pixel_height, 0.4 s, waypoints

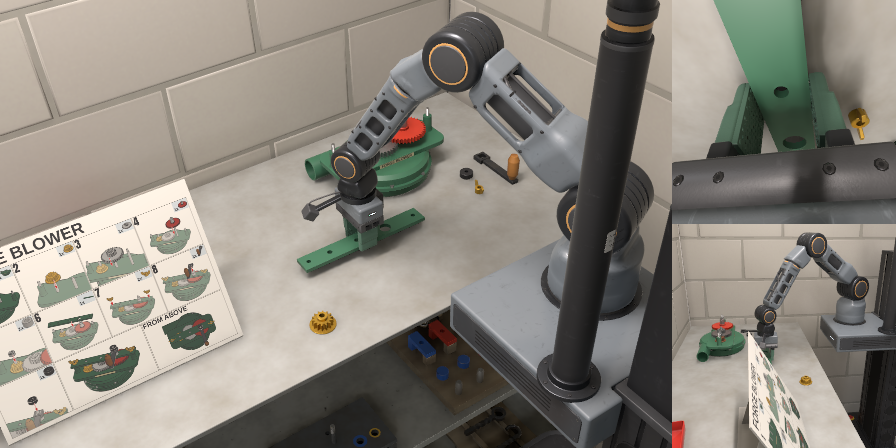R -19 983 1202, 0 100 1, -51 0 86, 40. Base. Camera 1015, -4 62 78, 100 7 0

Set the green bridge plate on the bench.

R360244015500500500490
